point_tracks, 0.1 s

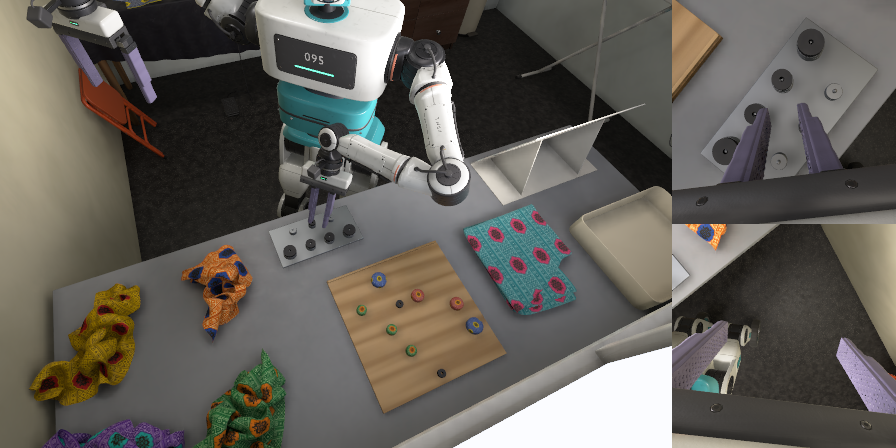R -466 -299 779, -4 52 85, -94 -31 14, 128. L -51 -11 1034, -18 79 59, -93 -32 15, 32. Base. Camera 954, 5 -52 -85
0: (91.8, 32.5, 0.677)
1: (150.7, 94.9, 0.769)
2: (92.6, 77.5, 0.790)
10: (323.9, 183.9, 0.963)
11: (309.0, 216.4, 1.038)
12: (325.7, 222.2, 1.030)
base: (0.000, 0.000, 0.000)

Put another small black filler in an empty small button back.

0: (92.1, 32.4, 0.677)
1: (150.9, 94.9, 0.769)
2: (92.8, 77.5, 0.790)
10: (335.3, 194.6, 0.945)
11: (319.8, 226.5, 1.021)
12: (336.9, 232.2, 1.014)
